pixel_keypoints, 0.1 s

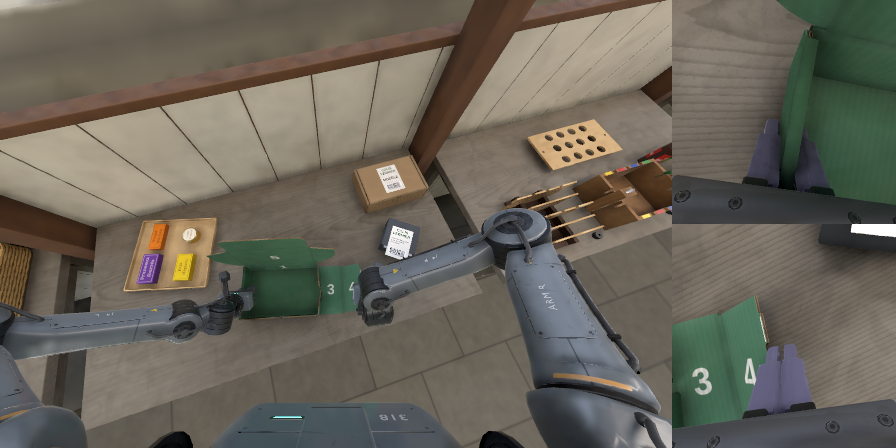R 98 202 758, -1 -4 100, 100 1 1, 4. L -306 231 783, -2 -4 100, 100 -5 2, 14. Base. Head 0 69. Camera 842, 0 -36 -93

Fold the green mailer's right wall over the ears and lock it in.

R535608467514586463532587478 L398617500416596500409597500 B500500500
